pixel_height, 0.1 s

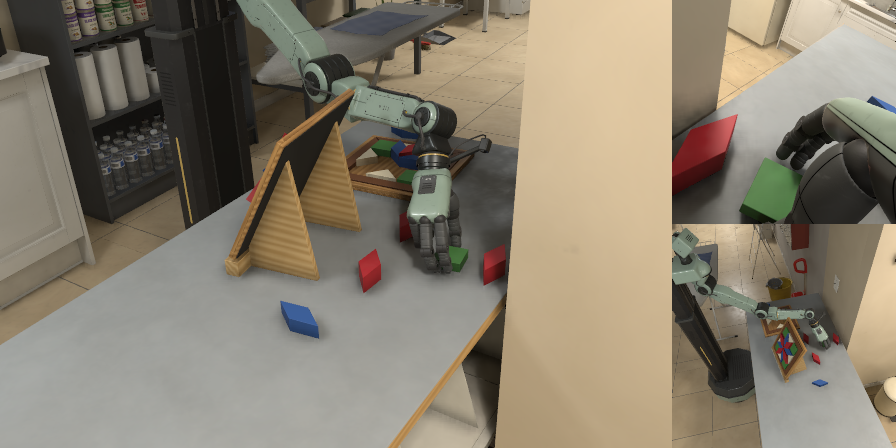R 181 731 1166, 22 97 -11, -43 0 -90, 72, tips 20 10 148, 31 102 150, 8 102 150, -14 49 80. Base. Camera 755, -3 49 87, 100 5 0

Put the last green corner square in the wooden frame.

R448252023500500500489t500506500i500495500m500495500r500500499 B500500500
